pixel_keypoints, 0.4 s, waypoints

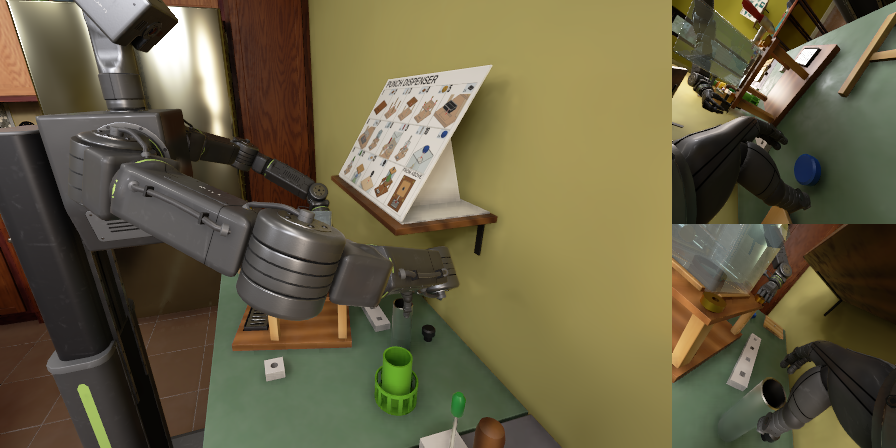R 148 164 722, 1 81 58, -3 -58 81, 65, tips 13 0 105, 20 78 105, 5 78 105, -8 34 55, -18 33 50. L -39 93 1110, 20 94 28, -5 -27 96, 65, tips 12 0 105, 20 -77 106, 5 -78 105, -8 -34 55, -18 -33 50. Base. Camera 549, -2 -93 -36

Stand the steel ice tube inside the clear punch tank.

R572561513568641520562600507t500505500i500493500m500493500r500500500l500500500 L480489500t500500500i500500500m500500500r500500500l500500500 B500500500
